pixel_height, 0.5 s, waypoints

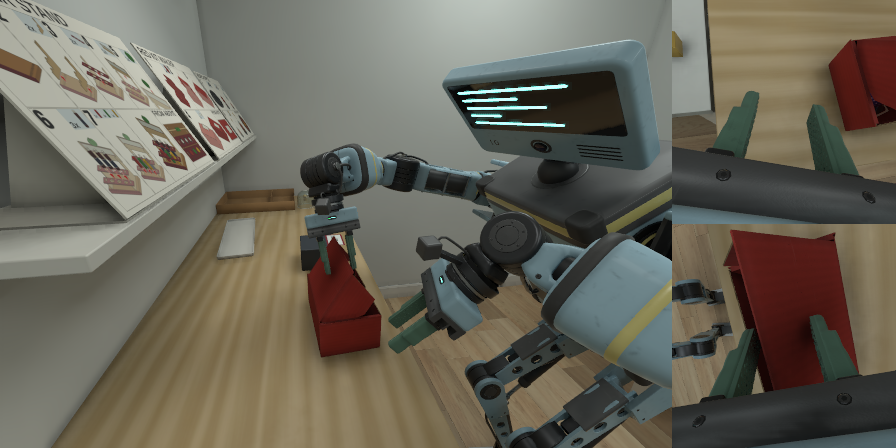R 4 316 577, 18 94 -30, -98 12 -18, 45. L 91 318 371, -66 74 11, 16 0 99, 44. Base. Camera 478, -1 35 93, 100 1 0

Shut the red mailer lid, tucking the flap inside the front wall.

R349275132492497541499 L397330160 B500500500
